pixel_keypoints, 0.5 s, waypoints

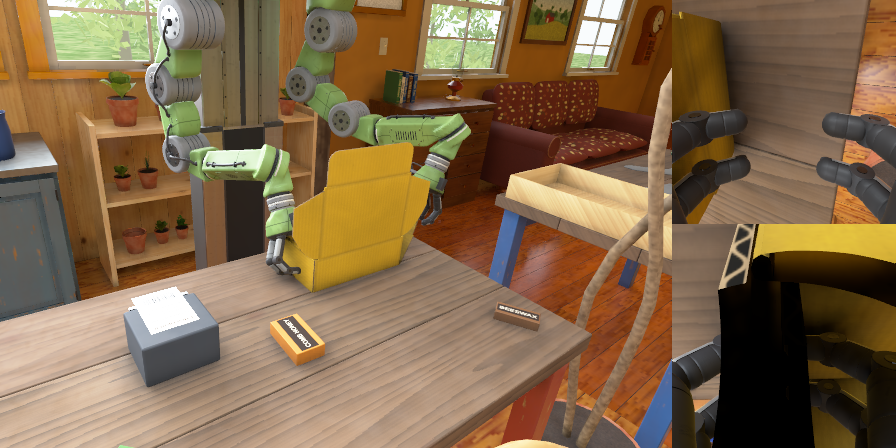R -81 112 1011, 25 97 -2, 81 -20 56, 4, tips 20 -12 130, 18 8 130, -18 9 129, -18 -12 130. L 196 -8 1200, -40 91 14, 71 20 67, 48, tips 18 32 130, 18 -32 131, -18 -32 131, -18 32 130. Base. Camera 538, 7 -91 -41

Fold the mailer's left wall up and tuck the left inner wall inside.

R447505510459583506466580502t499518487i500474479m500474478r500527479 L575427459563495460548488463t500500500i500500500m500500500r500500500 B500500500
